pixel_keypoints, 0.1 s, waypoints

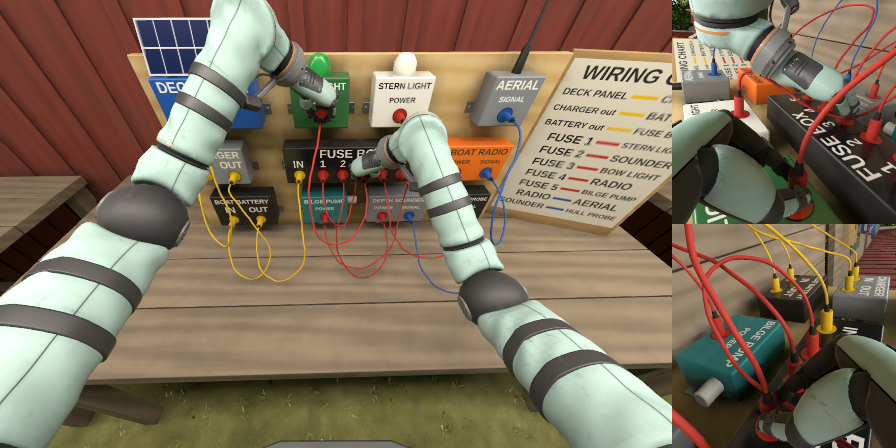R 68 -116 603, 9 9 99, -99 6 8, 1, tips 13 30 104, 14 49 106, 6 38 53. L -32 -219 502, -4 13 99, -99 -11 -3, 1, tips 15 -30 104, 14 -49 105, 6 -37 52. Base. Head 0 36. Camera 561, 0 -72 -69

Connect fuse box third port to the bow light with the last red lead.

R527403514529427511524428511t504529485i506472485m500500500 L482278520480340515487341515t501473486i506529484m500500501 B501500500 E499499
